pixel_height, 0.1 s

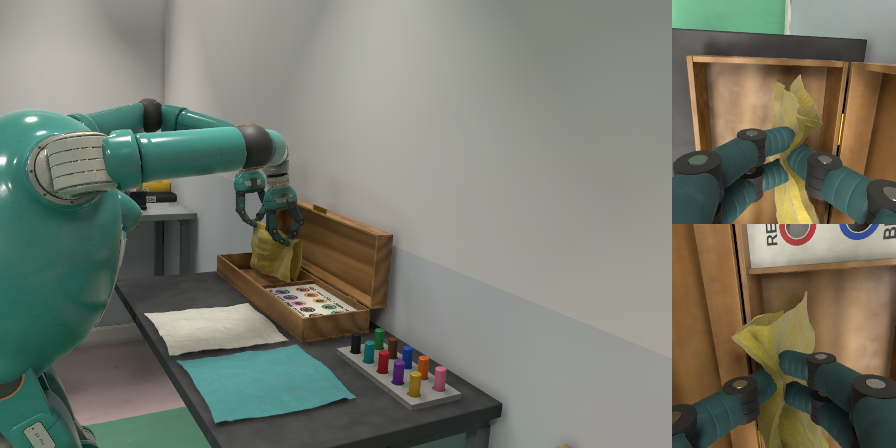R -109 362 1572, 17 98 11, -86 20 -47, 0, tips 0 -11 143, 12 4 145, -12 6 146. L -214 346 1706, 12 99 7, 87 -13 47, 0, tips 0 10 143, 12 -1 145, -12 -1 145. Base. Camera 508, 1 19 98, 100 -6 0

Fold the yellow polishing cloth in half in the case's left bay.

R285239147500500500500t500518491i500485492m500483491 L253221162t500481490i500517491m500514493 B500500500
